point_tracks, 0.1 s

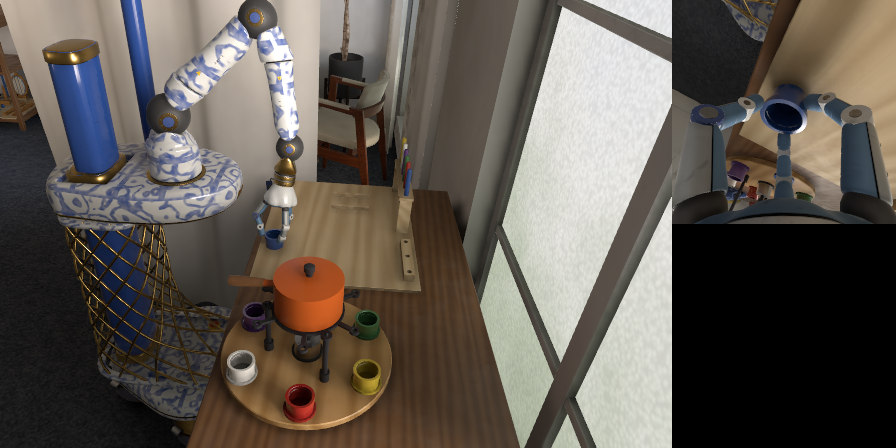R -174 28 1404, -20 93 32, 98 20 5, 54, tips 0 -34 147, 30 17 147, -31 18 147. Base. Camera 840, 5 -84 -54
0: (280.7, 192.8, 1.366)
1: (260.9, 230.2, 1.402)
2: (286.5, 235.3, 1.406)
3: (0.000, -0.034, 0.147)
4: (0.030, 0.017, 0.147)
5: (-0.031, 0.018, 0.147)
base: (0.000, 0.000, 0.000)

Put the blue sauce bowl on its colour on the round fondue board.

0: (280.6, 192.9, 1.366)
1: (263.7, 231.0, 1.403)
2: (283.6, 234.9, 1.406)
3: (0.000, -0.032, 0.146)
4: (0.028, 0.016, 0.146)
5: (-0.028, 0.016, 0.146)
